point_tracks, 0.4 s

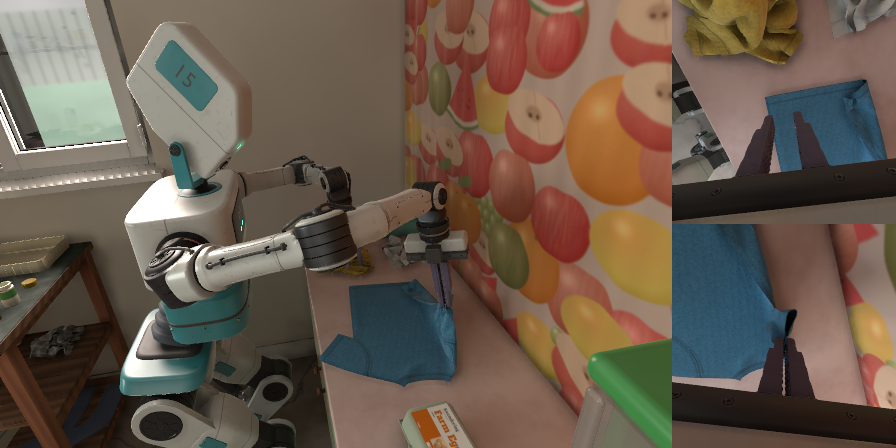R 253 176 905, 24 91 35, 90 -7 -42, 4. L 52 109 1156, 22 88 41, 98 -20 -9, 28. Base. Camera 701, -8 -90 -43
0: (436.8, 253.5, 0.863)
1: (439.1, 299.0, 0.910)
2: (449.8, 299.1, 0.900)
10: (344.3, 224.2, 1.106)
11: (360.7, 258.5, 1.153)
12: (344.8, 261.6, 1.158)
base: (0.000, 0.000, 0.000)

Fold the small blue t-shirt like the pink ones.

0: (462.4, 253.2, 0.857)
1: (454.9, 297.7, 0.912)
2: (466.3, 299.2, 0.902)
10: (344.4, 224.2, 1.106)
11: (360.8, 258.5, 1.153)
12: (344.8, 261.6, 1.158)
